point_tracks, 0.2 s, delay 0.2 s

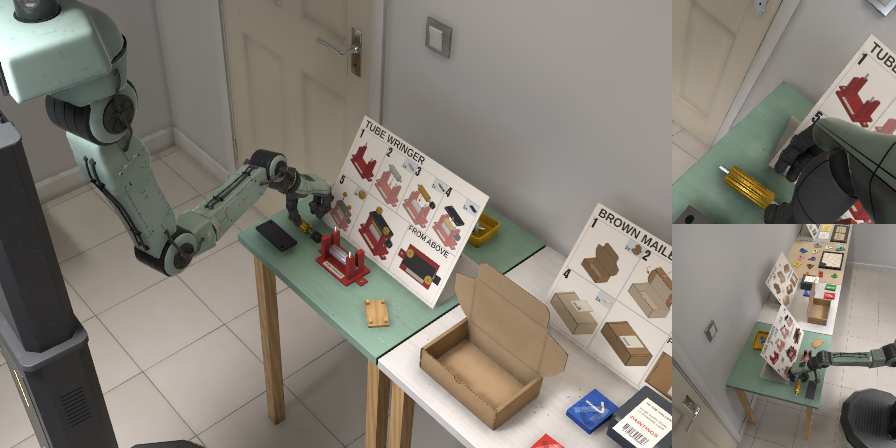R -72 -22 2173, 0 75 66, 77 -42 48, 40, tips 19 26 148, 31 85 150, 8 86 149, -13 49 80. Base. Camera 1479, 0 -75 -66
0: (305.5, 177.3, 2.093)
1: (297.4, 219.3, 2.158)
2: (316.0, 209.4, 2.187)
3: (0.019, 0.026, 0.148)
4: (0.031, 0.085, 0.150)
5: (0.008, 0.086, 0.149)
6: (-0.013, 0.049, 0.080)
base: (0.000, 0.000, 0.000)

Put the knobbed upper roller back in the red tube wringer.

0: (300.3, 178.7, 2.116)
1: (292.4, 220.1, 2.181)
2: (310.9, 210.4, 2.209)
3: (0.019, 0.027, 0.148)
